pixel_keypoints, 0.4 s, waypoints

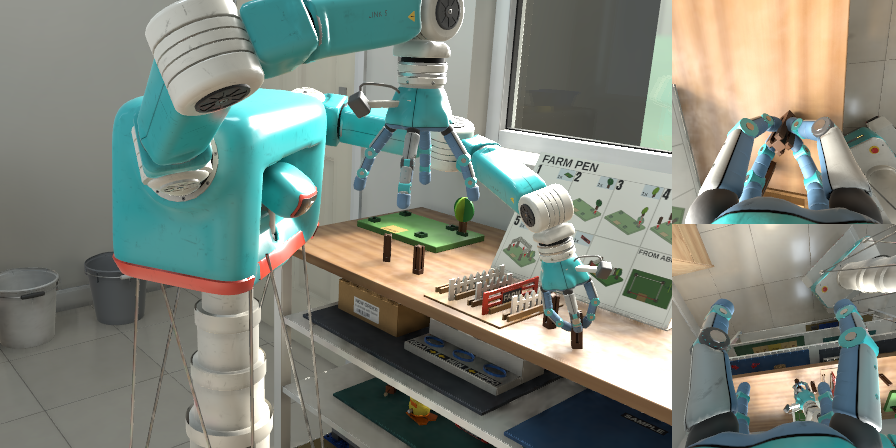R 101 -47 878, -3 96 27, 29 -25 92, 126, tips 0 -73 123, 72 0 123, 0 72 123, -72 0 123. L 419 173 1204, 31 93 19, -20 26 -94, 11, tips 0 12 123, 12 0 123, 0 -12 123, -13 0 122. Base. Camera 524, 2 -96 -27

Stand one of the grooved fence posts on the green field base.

R583301500566462500587428500 L720548499737647503736640495t500479486i469500477m500531475r530500478 B500500500
